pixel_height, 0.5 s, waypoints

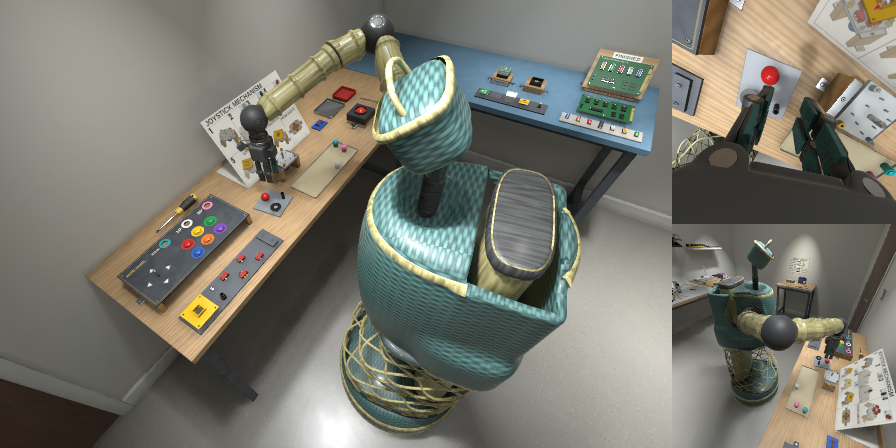R -291 856 912, -1 100 -1, 33 1 94, 37. Base. Camera 980, -4 79 61, 100 5 0

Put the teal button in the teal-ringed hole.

R305144123500525499500 B500500500
